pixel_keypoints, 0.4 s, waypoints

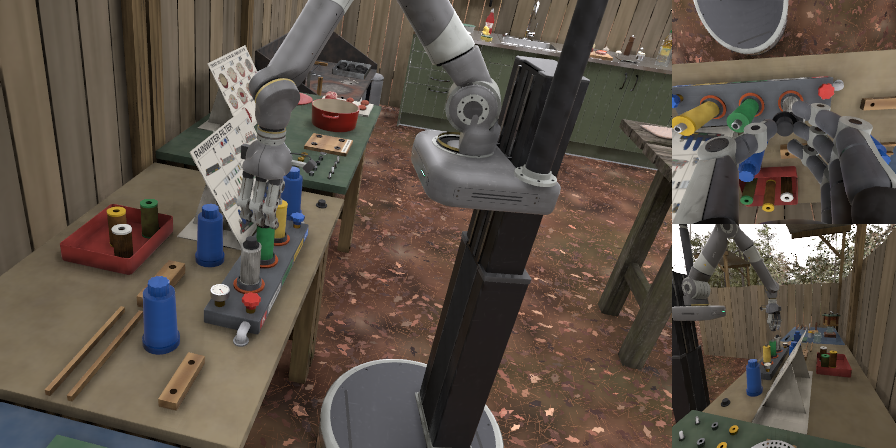R -159 -24 1210, -13 87 48, -30 43 -85, 21, tips 0 -22 175, 30 19 177, 0 22 178, -30 17 177. Base. Camera 813, 12 -87 -48

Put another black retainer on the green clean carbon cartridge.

R435389564433455556429462567t500503499i500500500m500494498r500500500
